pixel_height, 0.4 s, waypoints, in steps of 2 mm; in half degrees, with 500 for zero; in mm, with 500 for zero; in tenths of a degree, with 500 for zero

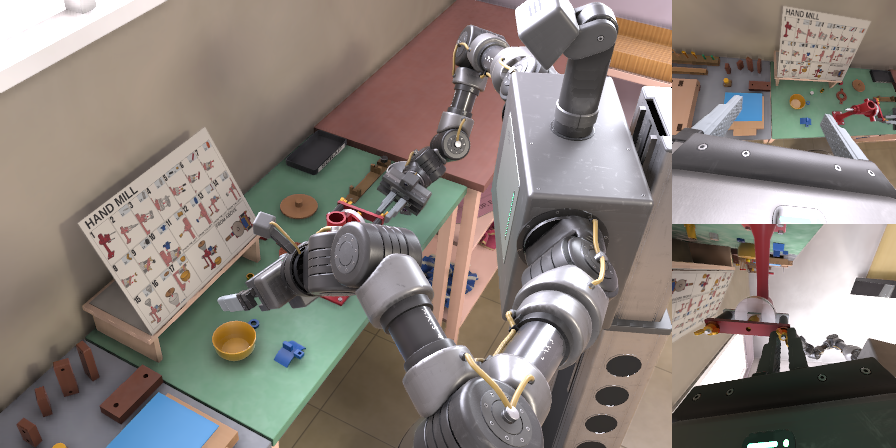R 108 1076 1283, -52 -1 -86, 81 31 -49, 12. L -112 791 790, -55 66 51, 68 0 73, 110. Base. Camera 1908, 0 65 76, 100 0 0

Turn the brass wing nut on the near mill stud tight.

R383214414448499411495 L256280558500500500500 B500500500
